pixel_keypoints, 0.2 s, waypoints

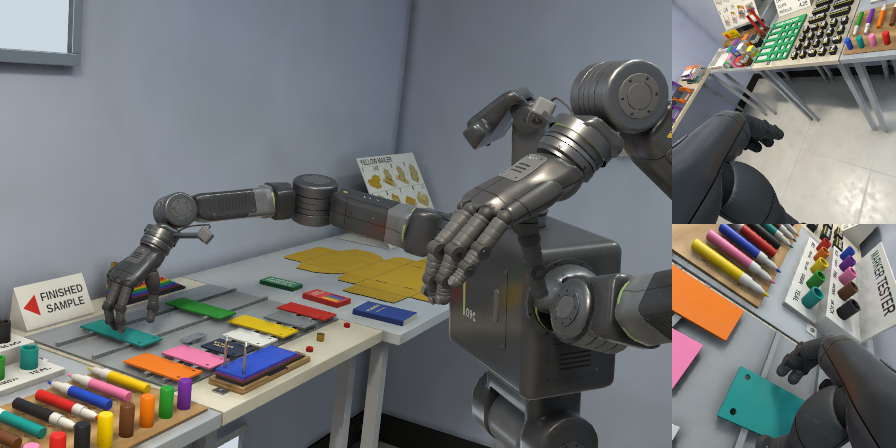R -376 179 1563, -9 98 19, -57 11 -82, 61, tips 15 8 124, 24 85 125, 6 85 125, -10 41 66, -21 39 60. L 148 62 820, -10 98 19, 95 3 32, 96, tips 15 12 123, 21 -106 124, 4 -106 125, -13 -107 122, -28 -104 102. Base. Camera 556, 10 -98 -19

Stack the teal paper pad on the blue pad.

R293547506303633505275645506t500501500i500499500m500499500r500500499l500500500 L665412500699593500595592500
